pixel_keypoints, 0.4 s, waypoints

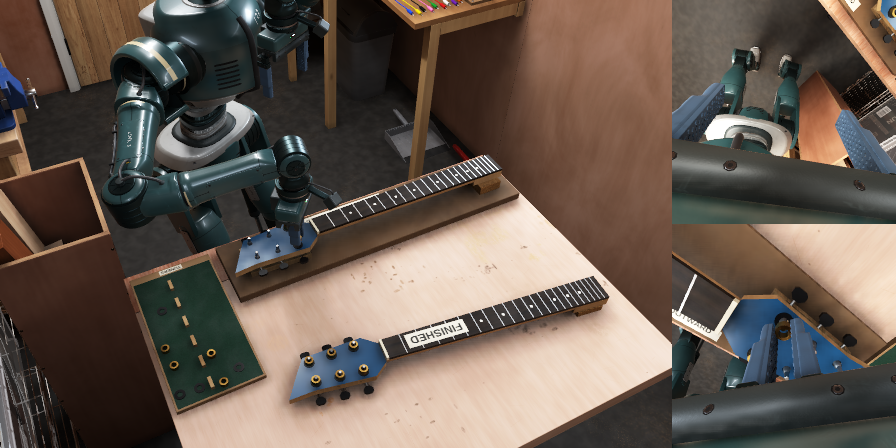R -79 23 1354, 0 70 72, -23 70 -68, 15. L -106 -307 1398, 0 70 72, -55 60 -58, 110. Base. Camera 2036, 0 -70 -72

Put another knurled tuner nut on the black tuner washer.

R458457506463513504459528507 L446204500 B500500500
